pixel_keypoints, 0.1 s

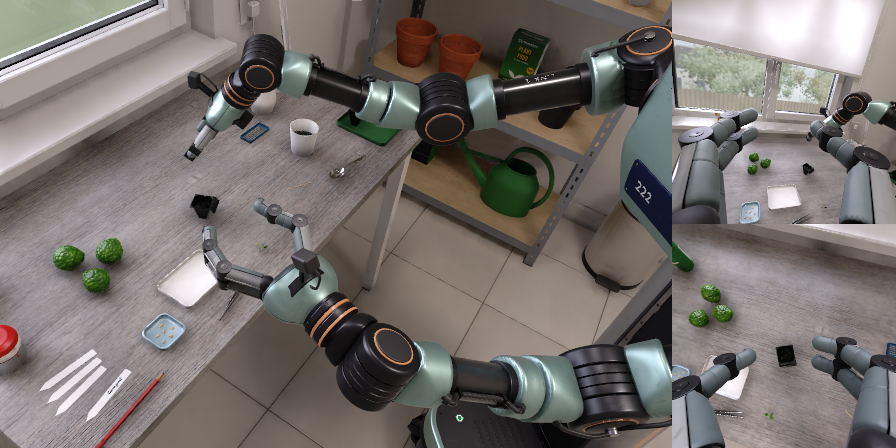R -262 -153 1031, -61 46 65, 22 -69 69, 58, tips 0 -38 136, 12 37 137, -12 37 137. L -117 2 657, -69 -64 34, 71 -52 47, 58, tips 0 38 146, 12 -37 147, -12 -37 147. Camera 860, 12 -69 -71

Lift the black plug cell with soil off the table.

R392337515354411512371373515t500500500i500500500m500500500 L467618523428492523376544521t500500500i500499500m500499500
